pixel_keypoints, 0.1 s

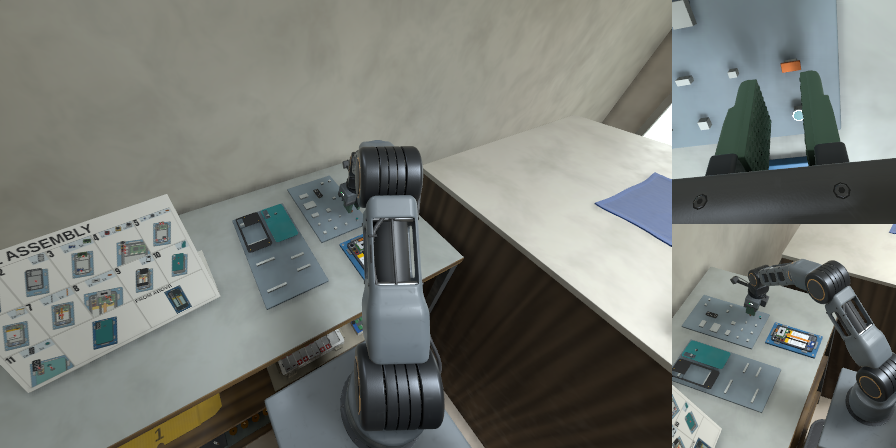R 54 -63 926, -10 53 84, 88 -35 33, 23. Base. Head -29 47. Camera 691, 0 -68 -73

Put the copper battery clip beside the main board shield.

R518435528507472526518466525 B500500500
